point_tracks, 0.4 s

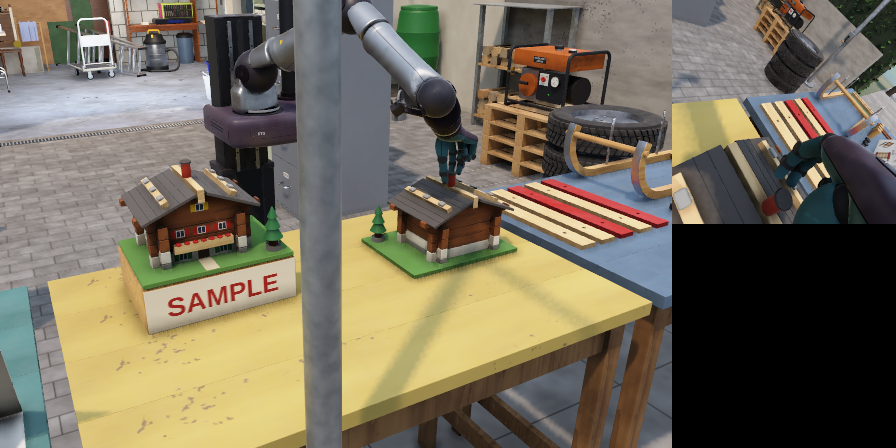R 260 -116 1392, 7 89 46, 53 -42 74, 45, tips 15 17 124, 24 77 125, 7 77 125, -10 41 63, -22 39 56. Base. Camera 616, 0 -92 -38
0: (450.0, 121.5, 1.337)
1: (443.6, 177.5, 1.368)
2: (454.7, 167.2, 1.416)
3: (0.015, 0.017, 0.124)
4: (0.024, 0.077, 0.125)
5: (0.007, 0.077, 0.125)
6: (-0.010, 0.041, 0.063)
7: (-0.022, 0.039, 0.056)
base: (0.000, 0.000, 0.000)

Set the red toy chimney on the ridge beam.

0: (442.3, 89.9, 1.325)
1: (435.5, 147.6, 1.353)
2: (448.2, 137.3, 1.406)
3: (0.015, 0.013, 0.124)
4: (0.023, 0.080, 0.125)
5: (0.007, 0.080, 0.125)
6: (-0.010, 0.041, 0.066)
7: (-0.022, 0.039, 0.059)
